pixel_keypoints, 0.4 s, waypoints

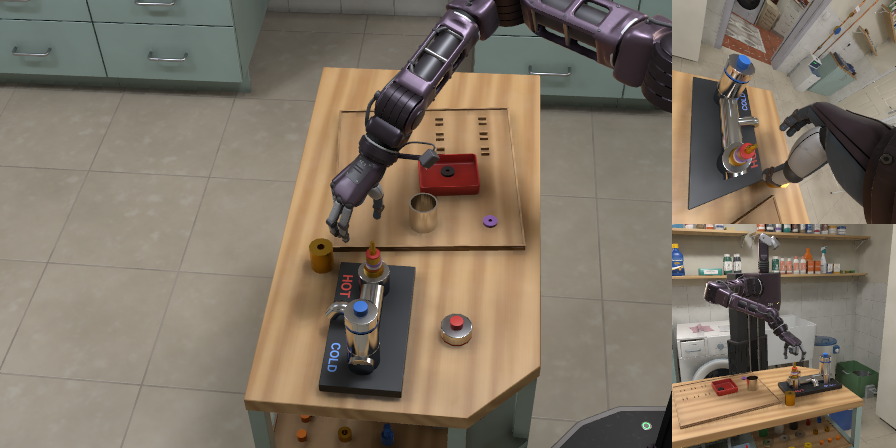R 38 0 1615, 6 70 72, -79 47 -39, 56, tips 12 5 105, 20 73 105, 5 74 105, -8 34 56, -18 33 50. Base. Camera 1319, -6 -70 -72

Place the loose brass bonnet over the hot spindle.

R489409532512472530473506530t500500500i500500501m500500500r500500500l500500500 B500500500
